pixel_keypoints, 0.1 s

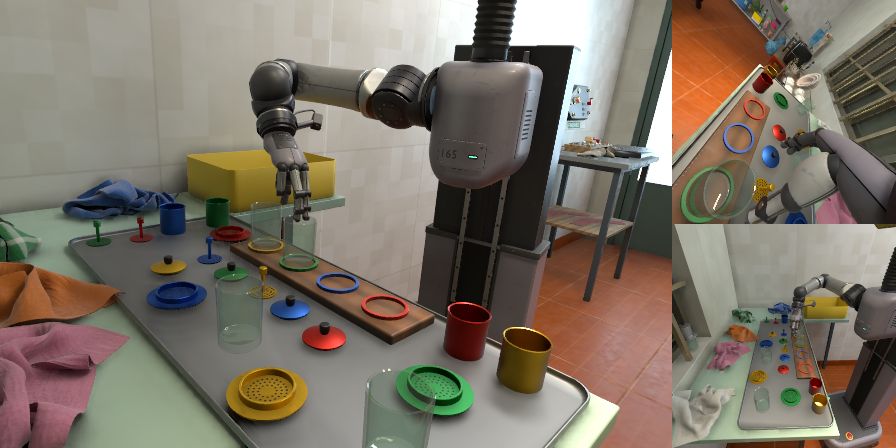R -69 -29 716, -6 95 30, 38 30 -87, 78, tips 12 -7 104, 20 84 106, 6 85 105, -8 35 51. Base. Camera 327, 6 -95 -30

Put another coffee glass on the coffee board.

R443353396432466410452495390t500500500i500501500m500500500r500499503 B500500500
